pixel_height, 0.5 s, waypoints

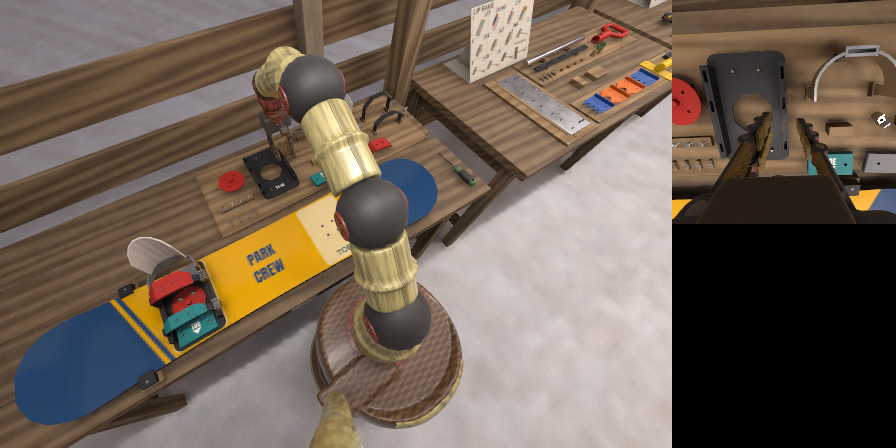R -201 774 734, -1 100 1, 85 0 52, 41. Base. Camera 867, 0 88 47, 100 0 0

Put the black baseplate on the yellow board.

R284159043 B500500500
